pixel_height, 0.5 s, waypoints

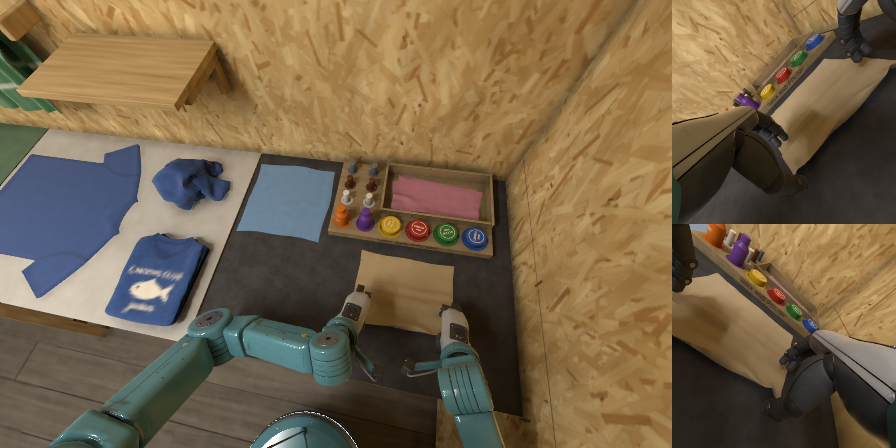R 198 745 117, 3 100 7, 35 -8 93, 60, tips 15 9 124, 21 85 125, 4 84 125. L 9 746 155, 3 100 7, -31 7 -95, 60, tips 15 -10 124, 21 -85 125, 4 -84 126. Base. Camera 781, -5 88 48, 100 6 0

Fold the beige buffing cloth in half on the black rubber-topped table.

R442320040500495500501t500500500i500500500m500500500 L360304040499495501501t500500500i500500500m500500500 B500500500
